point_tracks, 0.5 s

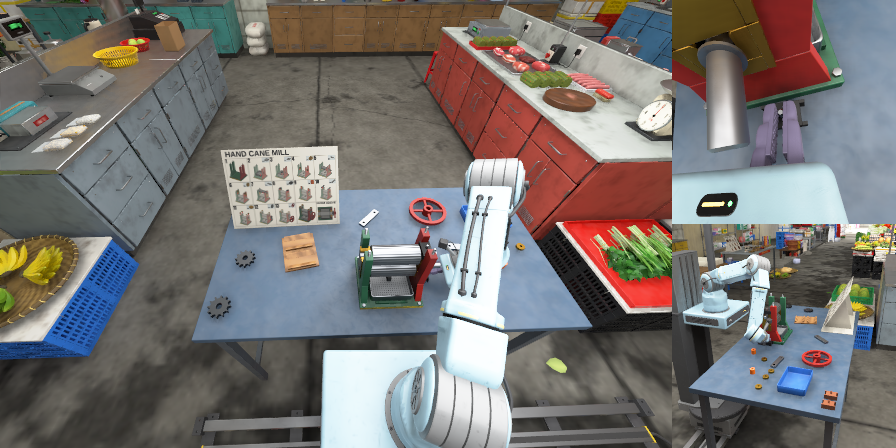R 300 152 844, -84 33 43, 4 -76 65, 7. Base. Head 0 49. Camera 779, 0 -65 -76
0: (462.9, 259.0, 0.793)
1: (425.6, 272.1, 0.835)
2: (424.0, 265.0, 0.852)
base: (0.000, 0.000, 0.000)
head: (-0.002, 0.860)

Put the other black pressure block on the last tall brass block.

0: (470.6, 255.2, 0.777)
1: (432.0, 267.8, 0.822)
2: (430.7, 262.5, 0.835)
